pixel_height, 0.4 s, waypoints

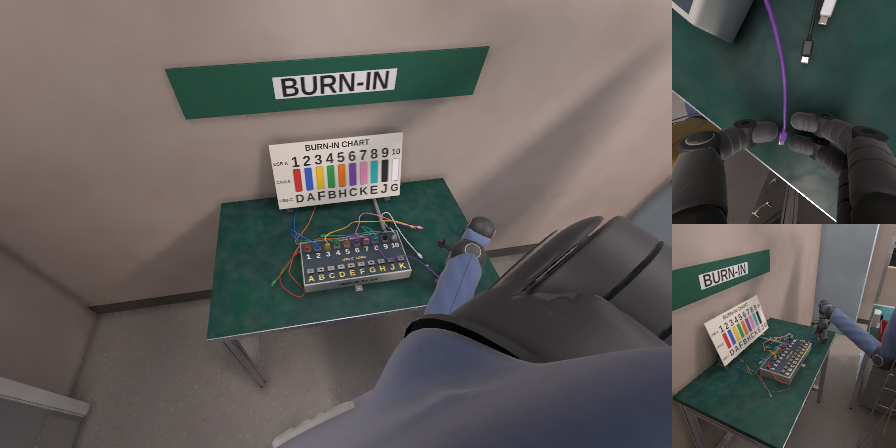R 371 946 523, -16 98 -10, 71 19 68, 14, tips 0 -19 158, 15 17 160, -15 17 160. Base. Head -35 50. Camera 952, 0 77 64, 100 0 0

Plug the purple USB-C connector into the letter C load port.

R443281006500500500486t500507500i500491500m500491500 B500500500 E501500
